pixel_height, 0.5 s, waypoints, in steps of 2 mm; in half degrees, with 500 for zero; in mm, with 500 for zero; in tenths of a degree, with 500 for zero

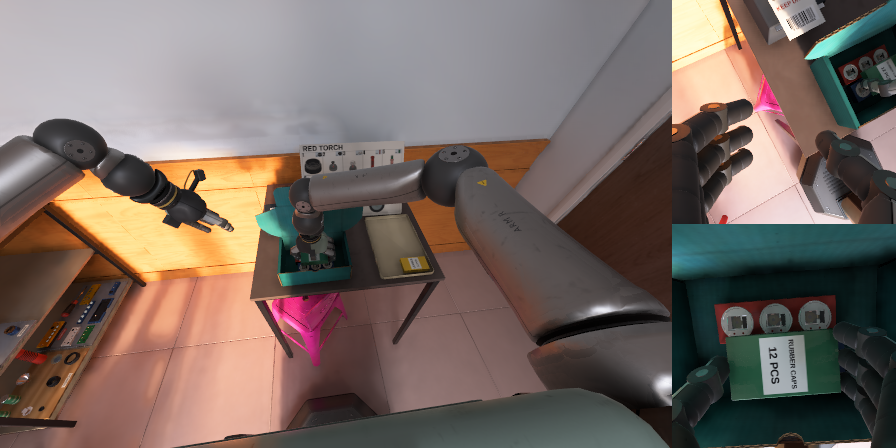R -72 615 437, -2 97 24, 99 -1 13, 86, tips 0 -53 145, 23 47 147, 0 51 147, -23 51 146. L -324 454 424, 25 91 32, 91 -10 -41, 50, tips 0 35 145, 23 -33 147, 0 -33 147, -23 -33 147. Base. Camera 1489, 0 73 69, 100 0 0

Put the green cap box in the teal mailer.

R313258425500500500485t500504500i500499500m500495500r500498500 L218223518500500500499t500500500i500500500m500500500r500500500 B500500500
